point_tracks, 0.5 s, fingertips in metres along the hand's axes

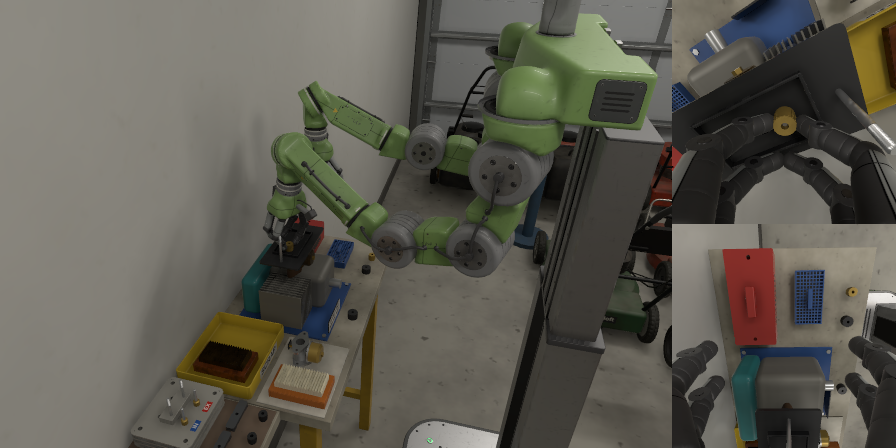R -55 -102 1457, -1 86 51, 97 14 -22, 115, tips 18 -66 147, 18 65 147, -18 66 147, -18 -66 147. L -128 38 1288, -12 79 60, -71 36 -61, 16, tips 18 16 147, 18 -16 147, -18 -7 144, -18 7 144. Base. Camera 1771, 0 -86 -51
0: (314.8, 146.7, 1.395)
1: (292.6, 183.7, 1.472)
2: (338.5, 189.6, 1.442)
3 thumb: (0.018, -0.066, 0.147)
4 index: (0.018, 0.065, 0.147)
5 middle: (-0.018, 0.066, 0.147)
6 ring: (-0.018, -0.066, 0.147)
10: (286.8, 198.8, 1.216)
11: (278.1, 241.0, 1.277)
12: (289.1, 235.5, 1.299)
13 thumb: (0.018, 0.016, 0.147)
14 index: (0.018, -0.016, 0.147)
15 middle: (-0.018, -0.007, 0.144)
16 ring: (-0.018, 0.007, 0.144)
base: (0.000, 0.000, 0.000)

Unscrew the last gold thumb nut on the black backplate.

0: (314.8, 146.7, 1.395)
1: (292.5, 183.7, 1.472)
2: (338.7, 189.6, 1.442)
10: (285.6, 196.1, 1.212)
11: (283.1, 233.4, 1.294)
12: (298.5, 236.7, 1.281)
13 thumb: (0.018, 0.019, 0.147)
14 index: (0.018, -0.019, 0.147)
15 middle: (-0.018, -0.014, 0.145)
16 ring: (-0.018, 0.014, 0.145)
